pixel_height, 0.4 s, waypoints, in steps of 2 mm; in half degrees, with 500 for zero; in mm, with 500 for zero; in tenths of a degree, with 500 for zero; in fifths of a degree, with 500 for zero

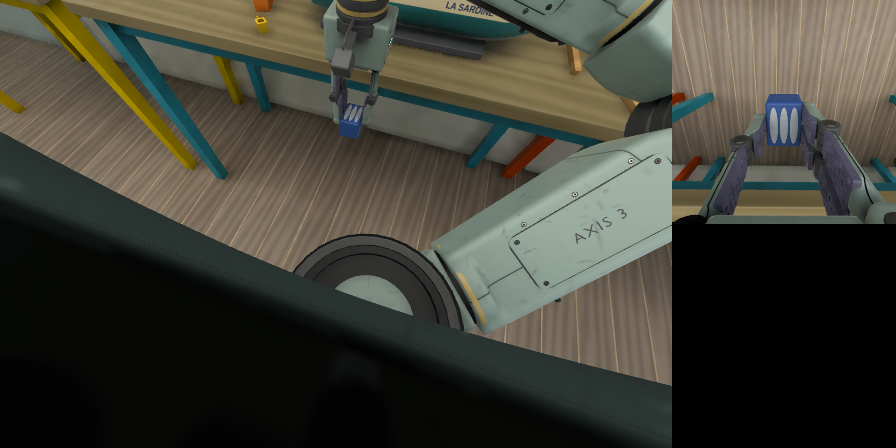R 31 311 360, 0 100 0, -94 0 33, 35. Base. Head 19 66. Camera 1126, 0 91 41, 100 0 0

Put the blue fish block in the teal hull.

R354091426500500500465 B500500500 E500499
